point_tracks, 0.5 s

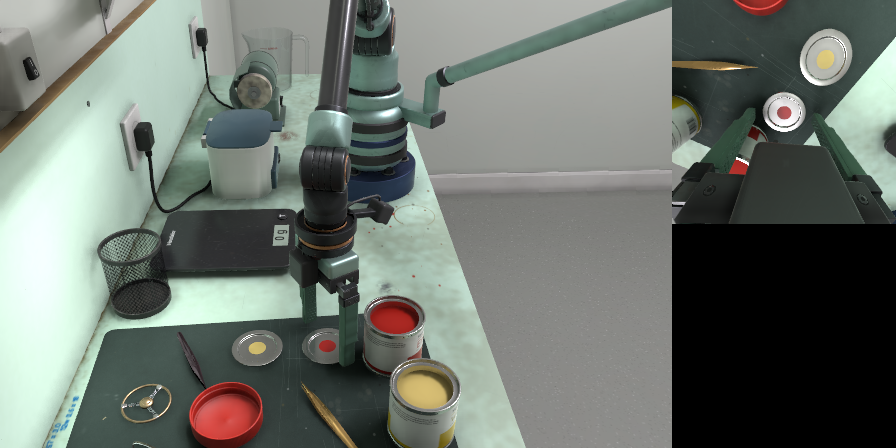R -11 138 747, 0 84 54, -53 -45 72, 80. Camera 544, 0 -84 -54
0: (325.3, 255.0, 0.683)
1: (347.9, 356.6, 0.711)
2: (306.9, 310.2, 0.783)

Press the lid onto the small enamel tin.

0: (325.3, 262.7, 0.689)
1: (347.8, 363.1, 0.717)
2: (307.1, 316.6, 0.789)
